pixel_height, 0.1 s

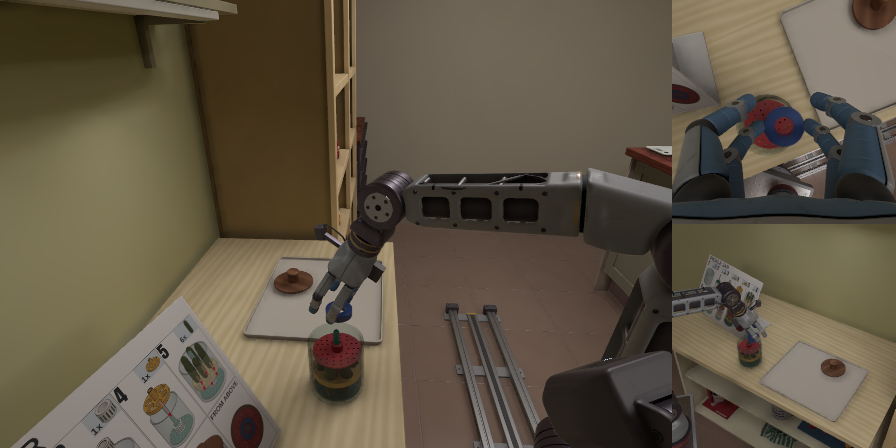R -18 449 617, -37 90 21, 46 -1 89, 59, tips 18 -38 147, 18 37 147, -18 31 151, -18 -31 150. Base. Camera 626, -1 42 91, 100 3 0

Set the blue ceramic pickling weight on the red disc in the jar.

R328311173499496500501t500500500i500500500m500491499r500509499
